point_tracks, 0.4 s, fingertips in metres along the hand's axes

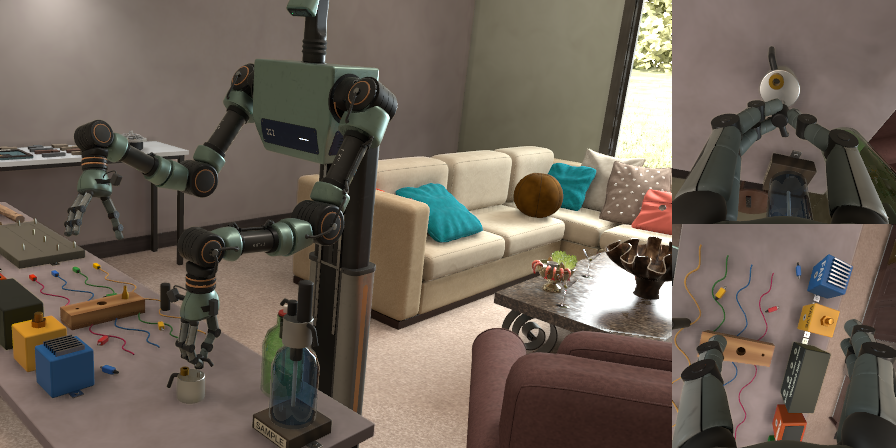R -572 18 1548, 7 99 -13, -43 -8 -90, 126, tips 0 -75 146, 12 74 147, -12 74 147. L -280 271 1331, -7 96 26, 53 -18 83, 6, tips 0 11 145, 12 -10 146, -12 -15 146. Base. Camera 720, 7 -96 -26
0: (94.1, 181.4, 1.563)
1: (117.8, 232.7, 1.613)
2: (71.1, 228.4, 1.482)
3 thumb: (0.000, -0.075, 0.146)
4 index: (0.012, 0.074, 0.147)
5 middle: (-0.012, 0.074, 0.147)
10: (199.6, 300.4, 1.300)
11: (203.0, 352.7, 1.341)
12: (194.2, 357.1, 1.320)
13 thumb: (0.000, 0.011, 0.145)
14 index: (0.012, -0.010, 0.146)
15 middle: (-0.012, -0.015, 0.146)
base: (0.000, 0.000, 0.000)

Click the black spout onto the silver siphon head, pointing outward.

10: (202.3, 303.8, 1.313)
11: (202.7, 357.7, 1.345)
12: (196.0, 360.6, 1.328)
13 thumb: (0.000, -0.014, 0.131)
14 index: (0.012, 0.010, 0.136)
15 middle: (-0.012, 0.009, 0.134)
